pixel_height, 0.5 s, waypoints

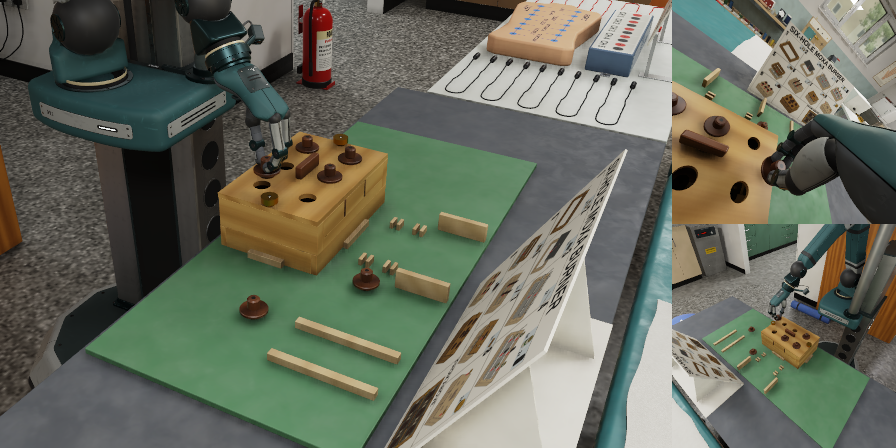R -86 498 972, 0 100 -1, 69 -1 -73, 11, tips 15 34 125, 24 59 125, 6 60 125. Base. Camera 664, 2 53 85, 100 -3 0

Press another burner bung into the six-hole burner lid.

R283142145501480500489t501508498i499496499m500496499 B500500500
